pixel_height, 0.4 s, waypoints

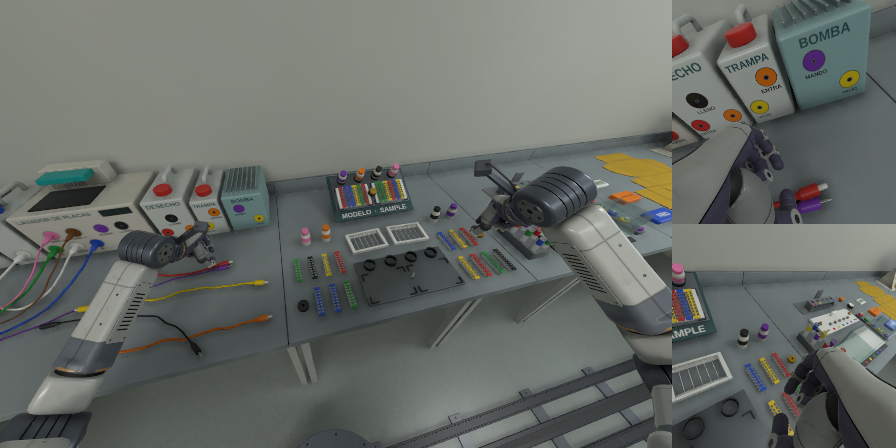R 342 384 399, -21 96 19, 67 0 74, 13, tips 17 28 106, 17 66 108, 6 44 74, -10 40 66, -22 39 60. L -371 537 431, 26 96 13, 44 0 -90, 12, tips 17 -28 106, 17 -67 108, 6 -43 74, -10 -40 66, -21 -39 60. Base. Head 0 43. Camera 580, 0 68 73, 100 0 0

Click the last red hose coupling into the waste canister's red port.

R473227196t500500499i500500499m500500500r500500500l500500500 L236260001500508500501t500500500i500500500m500500499r500500499l500500500 B500500500
